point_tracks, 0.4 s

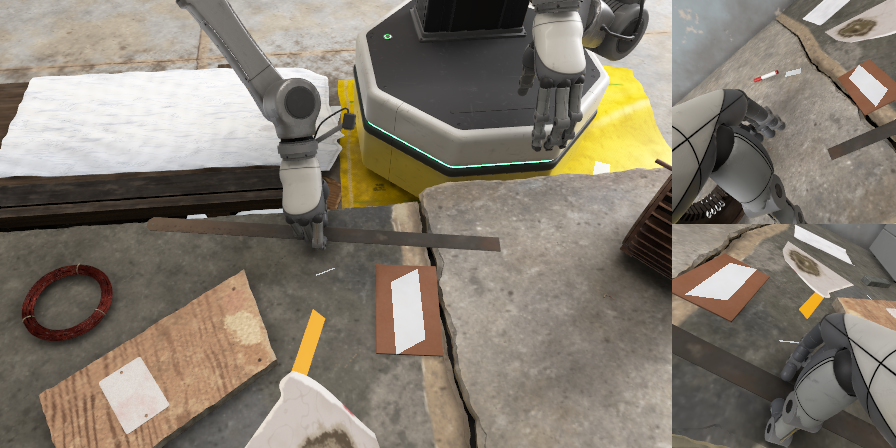R -23 18 953, 19 62 76, -8 78 -62, 13, tips 16 28 122, 19 67 123, 7 47 72, -11 44 64. L 298 -168 834, 0 61 79, -9 -79 61, 104, tips 9 10 133, 25 -112 135, 7 -113 135, -11 -113 131. Camera 765, 0 -62 -79
0: (306.2, 187.6, 0.862)
1: (322.9, 226.0, 0.963)
2: (321.3, 240.9, 0.943)
3: (0.016, 0.028, 0.122)
4: (0.019, 0.067, 0.123)
5: (0.007, 0.047, 0.072)
6: (-0.011, 0.044, 0.064)
10: (554.8, 44.7, 0.739)
11: (517.8, 87.5, 0.872)
12: (543.0, 141.2, 0.796)
13: (0.009, 0.010, 0.133)
14: (0.025, -0.112, 0.135)
15: (0.007, -0.113, 0.135)
16: (-0.011, -0.113, 0.131)

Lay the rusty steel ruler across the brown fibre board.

0: (307.1, 183.1, 0.854)
1: (323.7, 224.9, 0.952)
2: (322.7, 234.0, 0.940)
3: (0.017, 0.041, 0.118)
4: (0.021, 0.054, 0.118)
5: (0.007, 0.048, 0.068)
6: (-0.011, 0.045, 0.061)
10: (554.8, 44.8, 0.739)
11: (517.8, 87.7, 0.872)
12: (543.0, 141.4, 0.796)
